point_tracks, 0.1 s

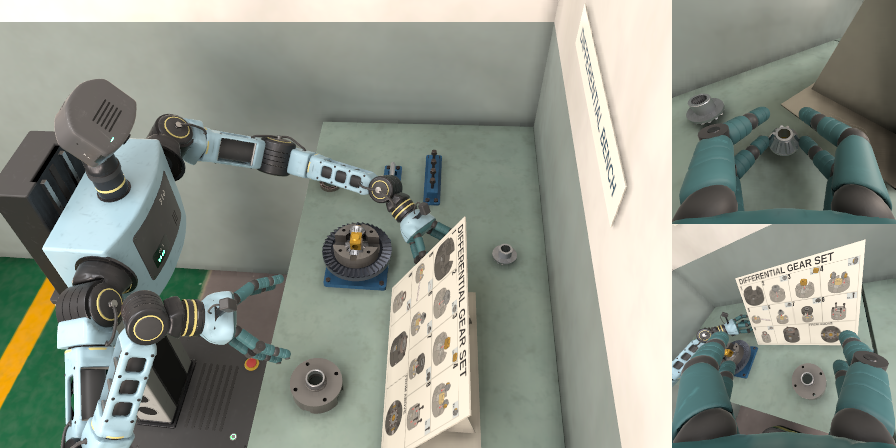R -105 164 1085, 88 8 47, 12 92 -38, 112, tips 19 -66 131, 19 66 131, -19 66 131, -19 -66 131. L 256 81 1469, 62 76 -22, -77 52 -37, 29, tips 19 23 131, 19 -23 131, -19 -25 131, -19 25 132. Base. Camera 1223, -8 -66 -75
0: (206.8, 317.0, 1.029)
1: (271.5, 281.3, 1.110)
2: (277.7, 355.7, 1.061)
3: (0.019, -0.066, 0.131)
4: (0.019, 0.066, 0.131)
5: (-0.019, 0.066, 0.131)
6: (-0.019, -0.066, 0.131)
10: (411.3, 219.1, 1.495)
11: (437.0, 263.6, 1.459)
12: (451.8, 252.2, 1.478)
13: (0.019, 0.023, 0.131)
14: (0.019, -0.023, 0.131)
15: (-0.019, -0.025, 0.131)
16: (-0.019, 0.025, 0.132)
base: (0.000, 0.000, 0.000)

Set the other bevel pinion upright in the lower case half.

0: (206.4, 316.8, 1.029)
1: (271.1, 281.1, 1.110)
2: (277.2, 355.5, 1.061)
10: (397.1, 206.5, 1.446)
11: (426.6, 251.1, 1.424)
12: (440.0, 238.1, 1.445)
13: (0.019, 0.022, 0.131)
15: (-0.019, -0.016, 0.130)
16: (-0.019, 0.016, 0.130)
